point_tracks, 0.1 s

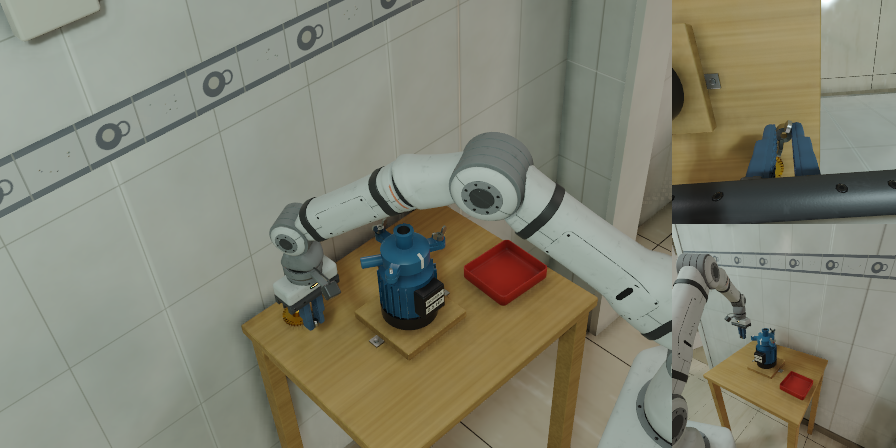R -41 175 1465, 12 75 66, -75 50 -43, 14. Base. Camera 1210, -11 -75 -65
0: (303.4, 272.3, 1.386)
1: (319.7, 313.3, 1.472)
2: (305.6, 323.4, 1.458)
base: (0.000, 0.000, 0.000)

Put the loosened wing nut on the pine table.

0: (307.8, 293.4, 1.421)
1: (320.3, 334.3, 1.504)
2: (312.2, 340.2, 1.496)
